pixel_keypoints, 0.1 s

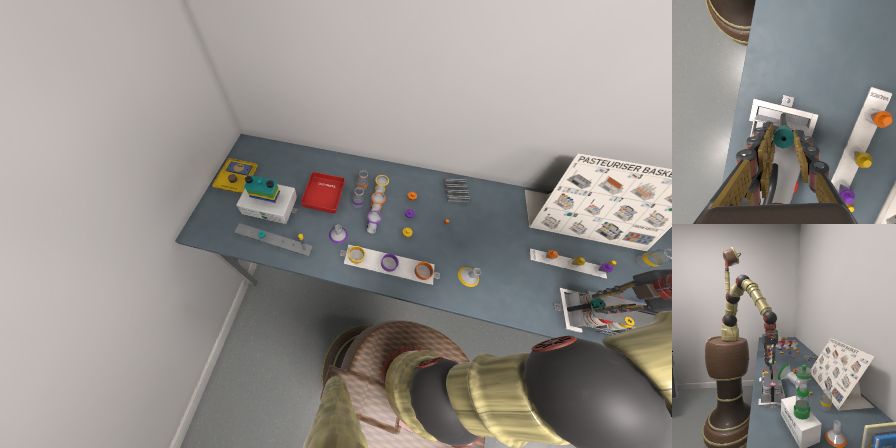R 796 232 734, 1 47 88, -4 -88 47, 26. Base. Camera 893, 0 -47 -88

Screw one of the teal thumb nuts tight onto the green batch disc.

R810602500767624503765606496 B500500500
